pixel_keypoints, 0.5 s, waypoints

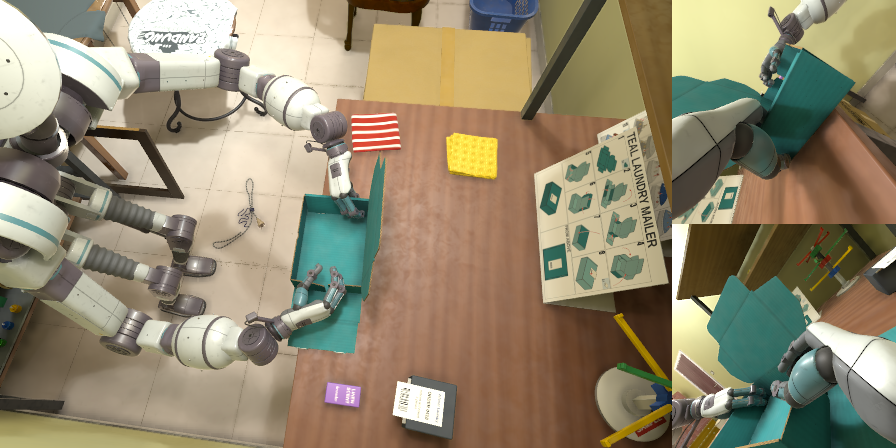R -31 132 1084, 28 -83 49, 95 15 -29, 20, tips 29 41 152, 30 81 155, 8 82 155. L 64 -56 1230, 53 58 63, 12 -78 61, 14, tips 20 -52 151, 30 -86 154, 6 -87 155. Base. Camera 1881, -3 -42 -91

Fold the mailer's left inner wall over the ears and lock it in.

R475635517480571515497576514t493494501i500500500m498499499 L498454484520472493520481504t510478491i500515496m500518493 B500500500
